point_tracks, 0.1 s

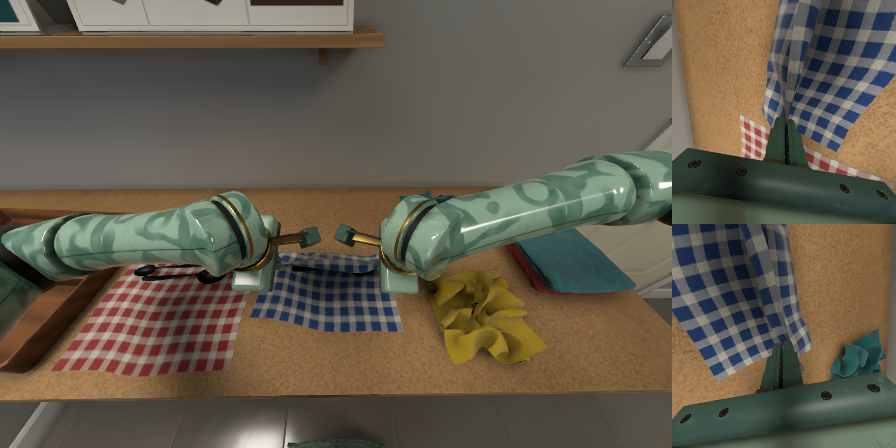R 93 82 439, -1 33 94, 5 -94 33, 2. L -119 76 437, 0 32 95, -4 95 -32, 2. Base. Head 0 46. Camera 1265, 0 -70 -72
0: (399.9, 252.1, 0.326)
1: (382.6, 270.3, 0.435)
2: (382.4, 259.2, 0.442)
10: (252.3, 248.9, 0.324)
11: (273.1, 267.8, 0.434)
12: (274.6, 256.5, 0.441)
base: (0.000, 0.000, 0.000)
head: (0.001, 0.799)

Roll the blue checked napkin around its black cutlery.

0: (400.0, 265.1, 0.325)
1: (382.5, 277.8, 0.437)
2: (382.4, 265.8, 0.443)
10: (251.5, 263.7, 0.324)
11: (272.8, 276.6, 0.435)
12: (274.2, 264.4, 0.442)
